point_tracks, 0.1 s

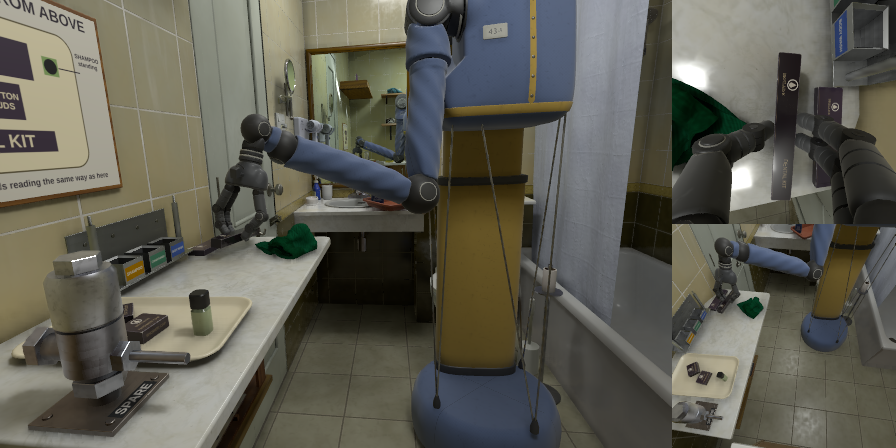R -251 18 948, -18 98 2, -96 -18 23, 25, tips 0 -23 177, 15 25 178, -15 24 178. Base. Camera 254, -4 -98 -21
0: (245.3, 183.8, 0.945)
1: (244.9, 231.6, 0.943)
2: (229.3, 228.3, 0.953)
3: (0.000, -0.023, 0.177)
4: (0.015, 0.025, 0.178)
5: (-0.015, 0.024, 0.178)
base: (0.000, 0.000, 0.000)

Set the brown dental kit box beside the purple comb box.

0: (244.1, 186.9, 0.947)
1: (243.6, 234.1, 0.949)
2: (233.2, 232.4, 0.956)
3: (0.000, -0.020, 0.176)
4: (0.015, 0.022, 0.177)
5: (-0.015, 0.021, 0.178)
